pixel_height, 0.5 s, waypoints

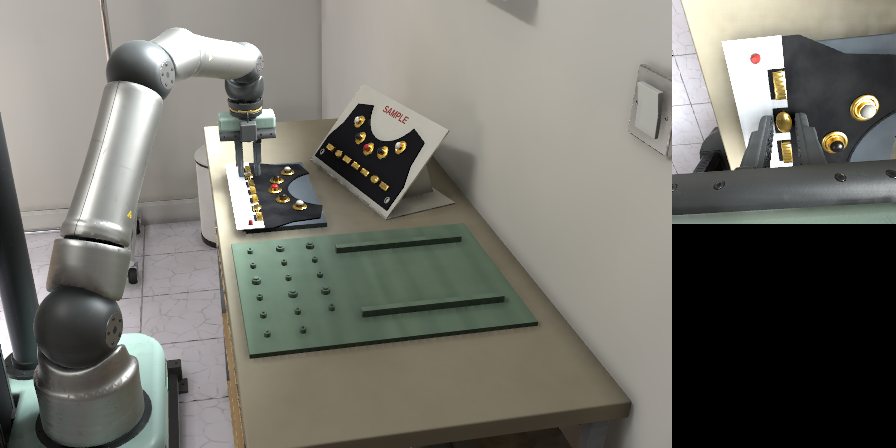R -177 637 1494, 0 100 0, 98 0 19, 22. Camera 671, 0 45 89, 100 0 0

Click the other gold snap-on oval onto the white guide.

R246124129500500500554
